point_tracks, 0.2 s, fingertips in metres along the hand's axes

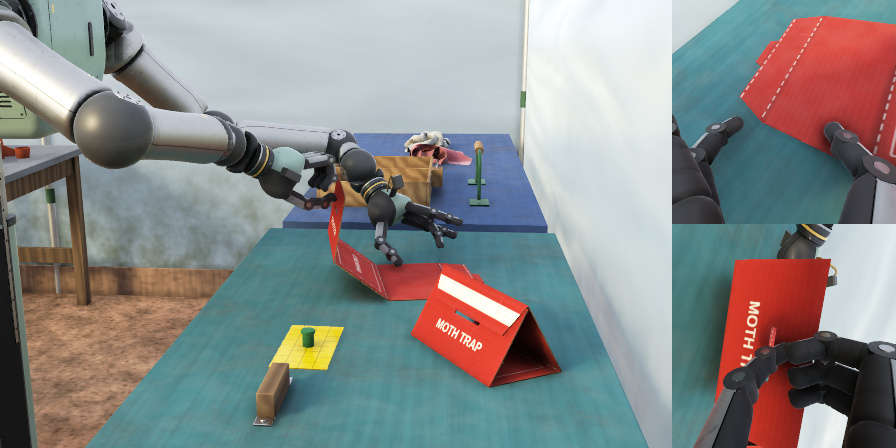R -14 -51 1589, 76 36 54, 41 -91 4, 0, tips 0 0 145, 23 11 108, 0 11 109, -23 11 108. L 163 52 1735, 50 74 -45, -86 34 -39, 83, tips 0 51 145, 23 -103 129, 0 -49 147, -23 -103 129. Base. Camera 1319, -2 -97 -24
0: (275.5, 169.2, 1.524)
1: (325.1, 200.1, 1.588)
2: (329.6, 190.2, 1.589)
3 thumb: (0.000, 0.000, 0.145)
4 index: (0.023, 0.011, 0.108)
5 middle: (0.000, 0.011, 0.109)
6 ring: (-0.023, 0.011, 0.108)
10: (385.2, 205.0, 1.789)
11: (395.3, 257.9, 1.715)
12: (437.3, 239.9, 1.755)
13 thumb: (0.000, 0.051, 0.145)
14 index: (0.023, -0.103, 0.129)
15 middle: (0.000, -0.049, 0.147)
16 ring: (-0.023, -0.103, 0.129)
base: (0.000, 0.000, 0.000)

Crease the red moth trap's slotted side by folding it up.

0: (295.9, 160.9, 1.522)
1: (344.7, 192.4, 1.587)
2: (349.1, 182.5, 1.588)
5 middle: (0.000, 0.012, 0.109)
10: (385.0, 206.9, 1.790)
11: (395.9, 260.1, 1.718)
12: (436.8, 241.9, 1.756)
13 thumb: (0.000, 0.049, 0.145)
